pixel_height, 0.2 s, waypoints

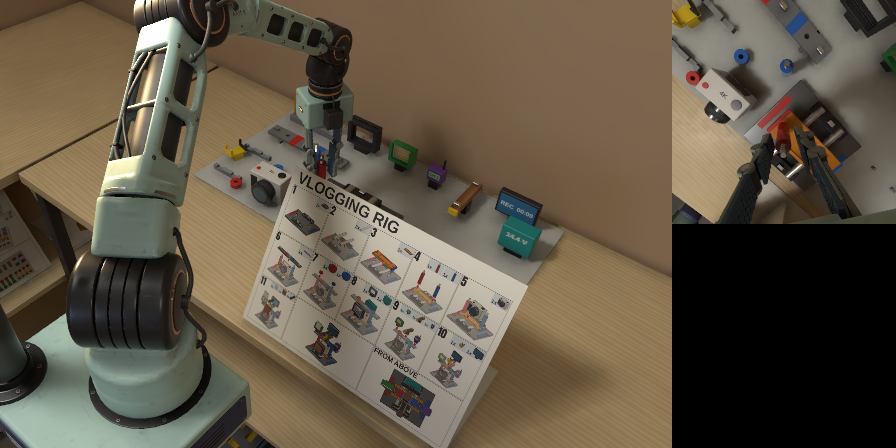R 12 796 1007, 0 100 0, 91 0 41, 34. Base. Camera 912, 3 69 73, 100 -5 0

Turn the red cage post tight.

R321166118500442500500 B500500500
